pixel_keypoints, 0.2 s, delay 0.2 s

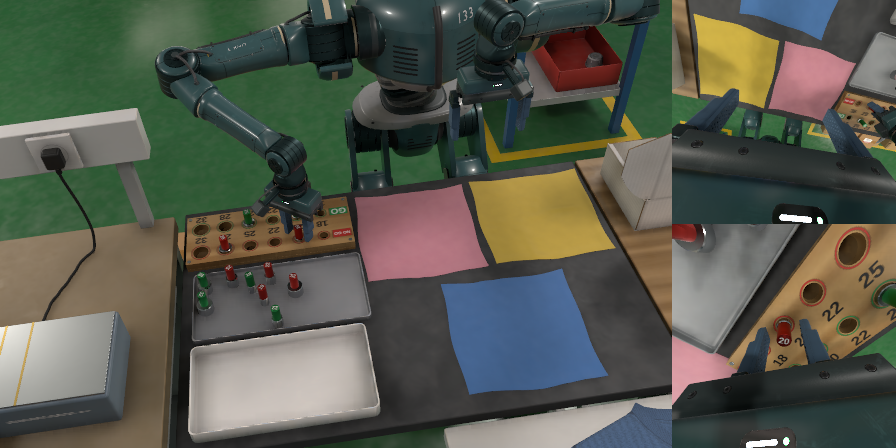R -79 15 1461, 7 69 72, -86 -33 40, 40. L 272 -173 1234, 7 69 72, -99 15 -5, 110. Base. Camera 1097, -7 -69 -72

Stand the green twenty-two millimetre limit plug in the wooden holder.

R455444496475513496448498497 B500500500
